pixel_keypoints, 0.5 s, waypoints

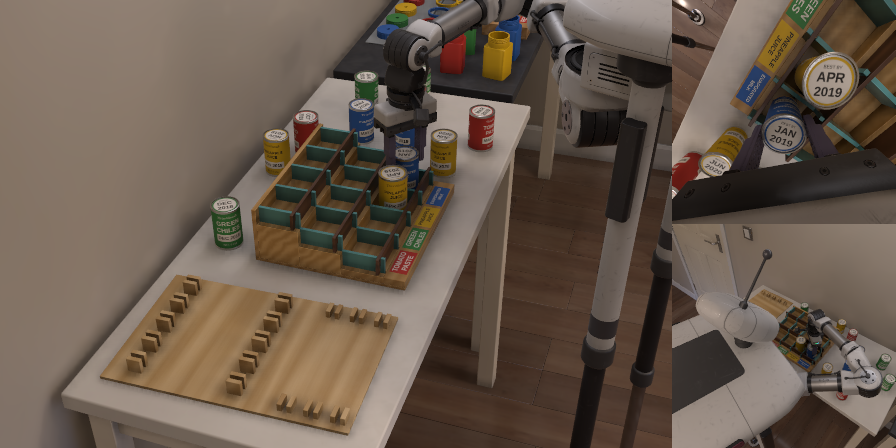R 132 -127 1850, 3 82 58, -87 30 -38, 53. Base. Camera 1056, -3 -82 -57

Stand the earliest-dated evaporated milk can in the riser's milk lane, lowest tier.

R567318500585392501548410499 B500500500
